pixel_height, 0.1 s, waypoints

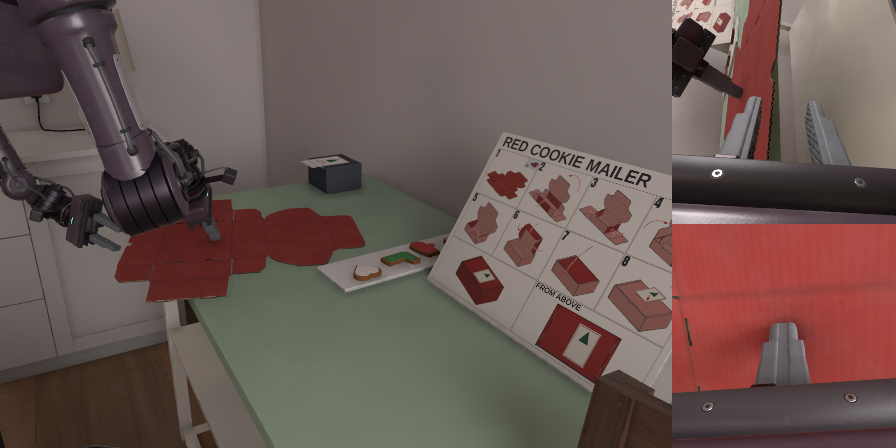R -266 458 1108, 20 90 39, 16 36 -92, 0. L -490 474 1128, 86 25 -44, -31 95 -5, 36. Base. Camera 475, 0 37 93, 100 0 0

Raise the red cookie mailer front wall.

R212237010498499501501 L115236001500500500500 B500500500
